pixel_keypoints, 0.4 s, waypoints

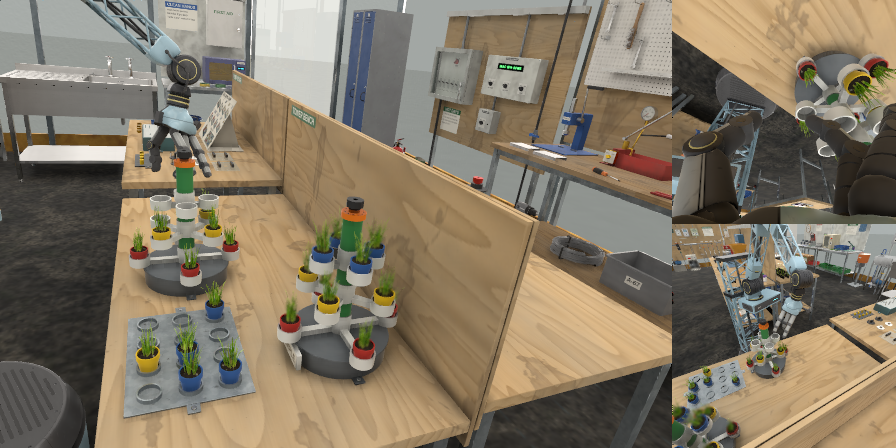R -489 -163 1281, -22 96 14, 87 26 -41, 59, tips 0 -42 176, 30 125 157, 0 40 178, -30 125 157. Camera 1408, 10 -92 -37

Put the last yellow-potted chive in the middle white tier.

R303355432288413445301426426t500499500i500500500m500500500r500499501
